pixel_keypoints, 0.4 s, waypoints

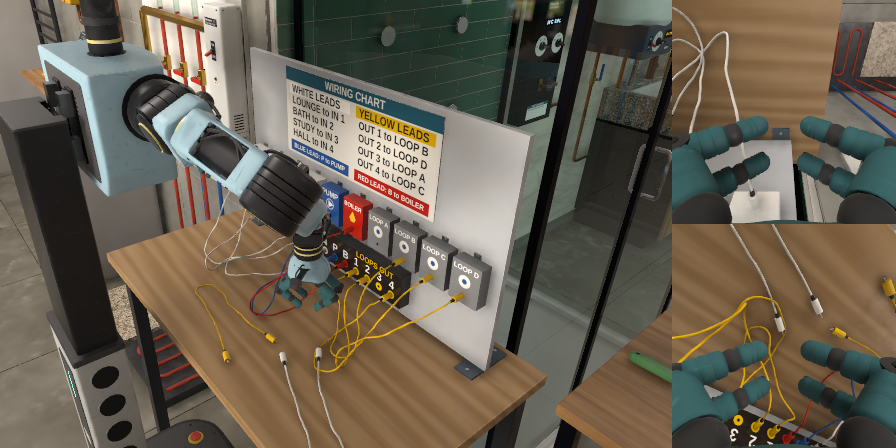R -55 178 1177, 1 87 49, -96 -13 24, 25, tips 19 -20 109, 19 21 109, -19 20 109, -19 -20 109. L -377 -144 1649, 3 86 51, -62 -39 69, 24, tips 19 20 109, 19 -20 109, -19 -20 109, -19 20 109. Base. Camera 884, 1 -87 -49

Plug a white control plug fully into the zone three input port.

R445606515460670521436675504t500500500i500501500m500500500r500500500 L360373500362425501370433497t500500500i500499500m500500500r500500500
